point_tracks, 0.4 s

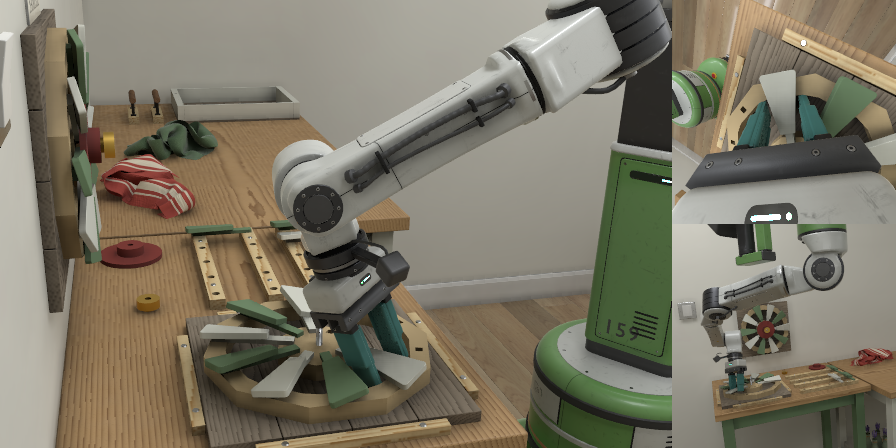R 50 153 884, 34 88 32, -62 47 -63, 41. Base. Camera 483, 2 -94 -33
0: (343.0, 267.6, 0.845)
1: (395.5, 345.2, 0.903)
2: (363.5, 377.2, 0.864)
base: (0.000, 0.000, 0.000)

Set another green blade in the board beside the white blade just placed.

0: (343.0, 260.3, 0.842)
1: (395.5, 338.7, 0.900)
2: (363.5, 370.3, 0.861)
